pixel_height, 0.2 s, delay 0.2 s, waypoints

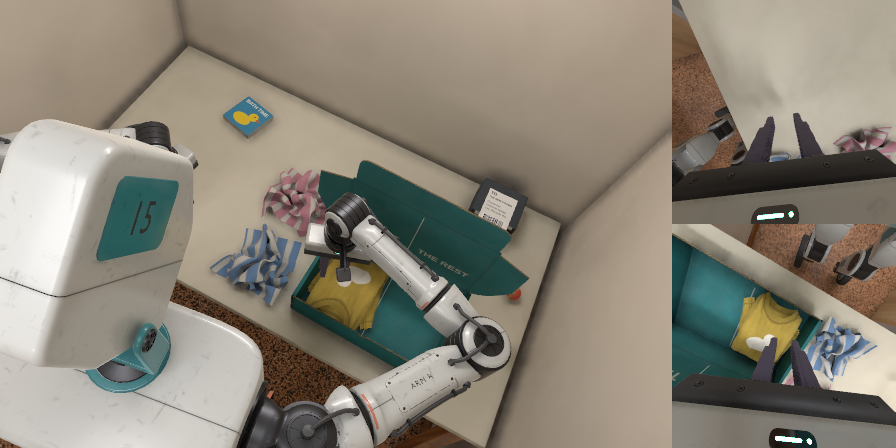R 104 1039 439, 0 100 1, -99 0 14, 26. L -242 1085 606, 5 100 4, 57 -6 82, 35. Base. Camera 1179, 9 88 47, 99 -11 0

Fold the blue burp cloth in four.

R325262137501466500500 L193206094497491499495 B500500500
